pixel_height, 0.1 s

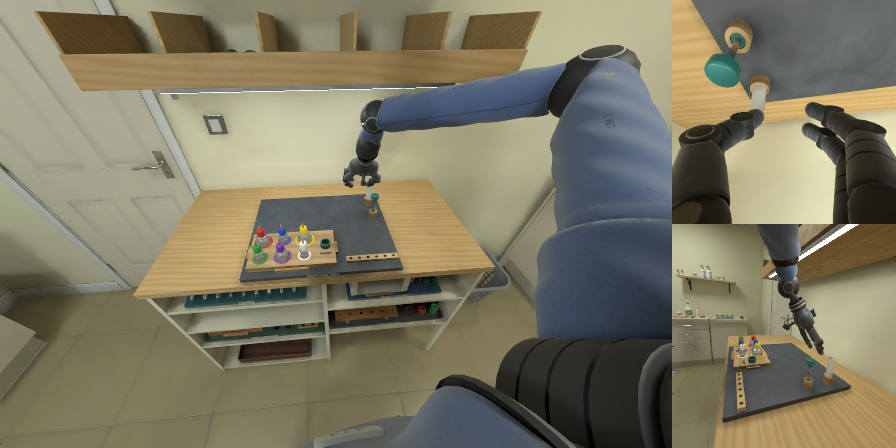R 103 510 848, 0 84 54, -99 -7 11, 52, tips 0 -38 176, 15 37 178, -15 36 178. Base. Head -20 41. Camera 672, 0 66 75, 100 0 0

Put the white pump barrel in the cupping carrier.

R366179161508500499501t500499500i500500500m500500500 B500500500
